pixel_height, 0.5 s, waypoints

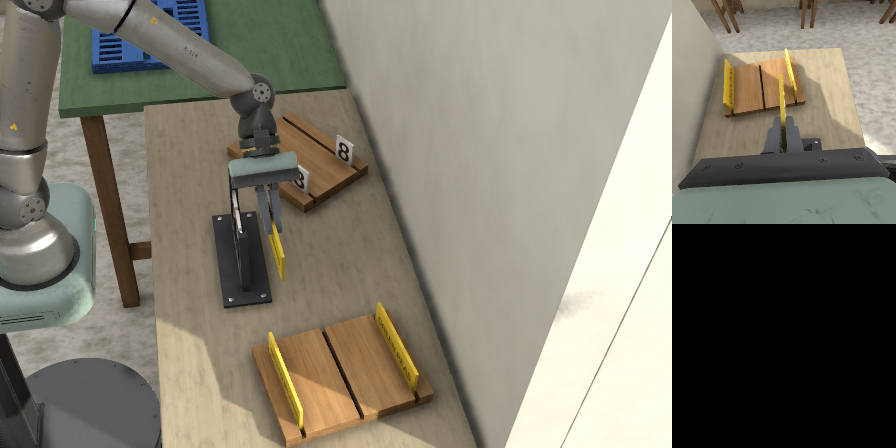R -65 977 953, 18 72 -67, -97 0 -26, 5. Camera 1170, 3 71 70, 100 -4 0

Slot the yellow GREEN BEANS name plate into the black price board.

R235173222502507500495
